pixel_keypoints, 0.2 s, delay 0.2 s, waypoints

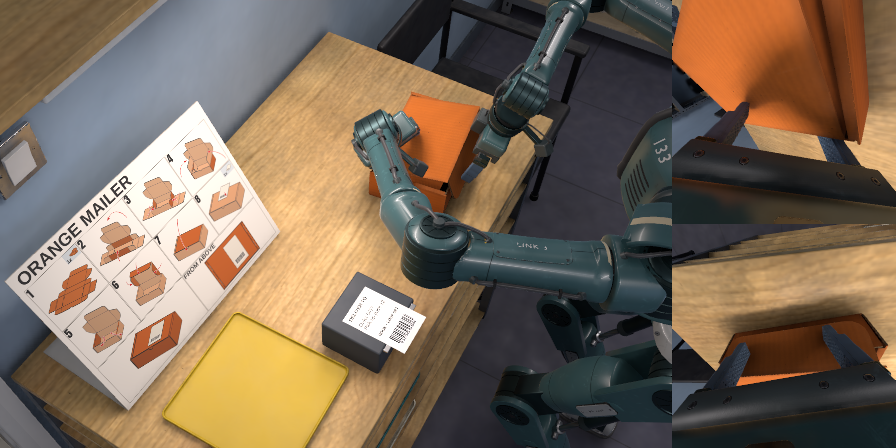R 272 -134 1424, -21 38 90, -41 80 -44, 100. L 112 -151 1438, 22 1 98, -79 59 17, 90. Base. Camera 1143, 0 -59 -81

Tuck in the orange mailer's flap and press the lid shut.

R664335502650373500626427485 L544377498535405500579354493 B500500500
